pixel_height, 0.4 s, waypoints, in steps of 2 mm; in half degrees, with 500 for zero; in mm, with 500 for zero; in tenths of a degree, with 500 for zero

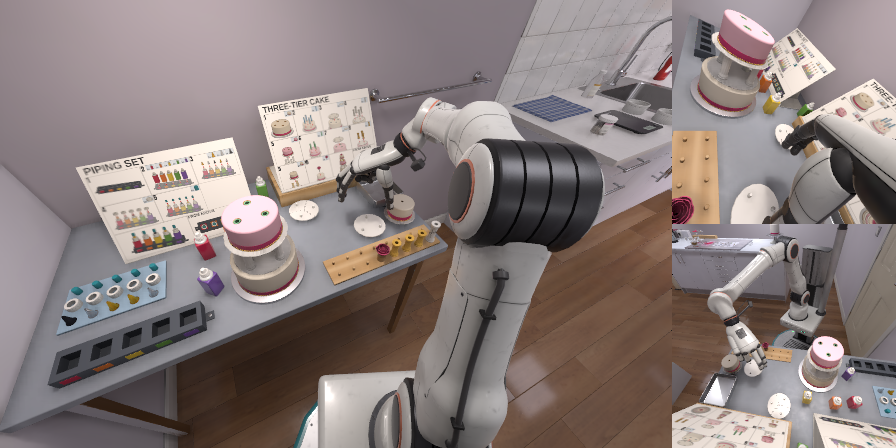R 93 514 606, -1 100 0, -96 -1 30, 129, tips 21 -9 177, 33 142 178, 9 142 178, -14 57 93, -30 56 84. Base. Camera 1460, 0 72 70, 100 0 0

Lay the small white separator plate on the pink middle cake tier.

R370216426501497499500t500501500i500500500m500500500r500500499l500501499 B500500500
